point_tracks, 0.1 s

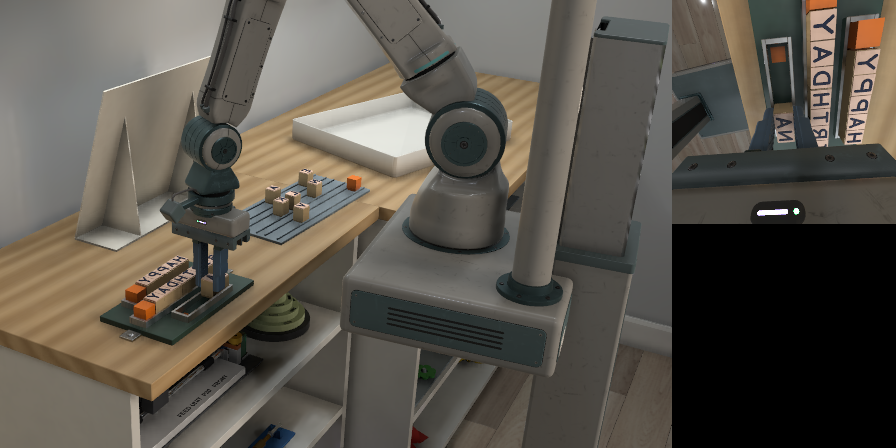R -194 87 1425, -6 91 40, -89 -23 40, 21. Base. Camera 1505, 5 -91 -40
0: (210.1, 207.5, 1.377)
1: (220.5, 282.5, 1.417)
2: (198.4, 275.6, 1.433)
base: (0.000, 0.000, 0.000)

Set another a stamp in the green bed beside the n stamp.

0: (210.9, 211.8, 1.380)
1: (218.7, 285.7, 1.422)
2: (201.0, 280.1, 1.435)
